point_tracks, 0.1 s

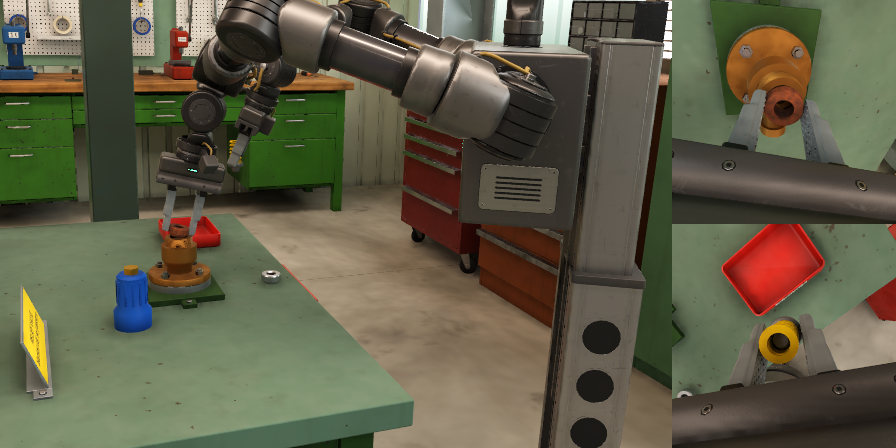R -215 -140 1663, -42 87 26, 6 -26 96, 31. L -276 3 1372, -25 95 21, -94 -19 -27, 35. Base. Camera 499, 3 -96 -27
0: (256.6, 106.6, 1.631)
1: (232.2, 159.7, 1.638)
2: (236.5, 155.4, 1.687)
10: (192.7, 159.0, 1.347)
11: (163.0, 221.7, 1.365)
12: (193.9, 227.5, 1.379)
base: (0.000, 0.000, 0.000)

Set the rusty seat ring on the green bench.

0: (257.7, 106.0, 1.631)
1: (234.4, 157.8, 1.652)
2: (236.2, 156.0, 1.672)
10: (194.5, 148.8, 1.343)
11: (174.0, 213.6, 1.365)
12: (186.1, 215.9, 1.371)
